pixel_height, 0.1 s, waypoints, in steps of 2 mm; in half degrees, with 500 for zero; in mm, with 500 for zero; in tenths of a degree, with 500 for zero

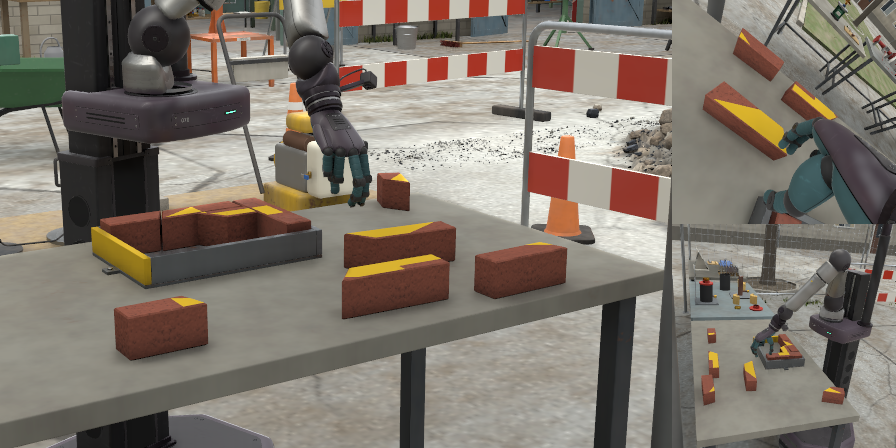R 16 424 1831, -5 100 6, 49 8 -87, 57, tips 15 11 125, 23 83 126, 7 83 126, -10 40 66, -21 39 59. Base. Camera 1340, 0 25 97, 100 0 0

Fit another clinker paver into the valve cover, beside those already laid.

R392204449494504496501t501500500i500500500m500500500r500500500l500500500 B499500500
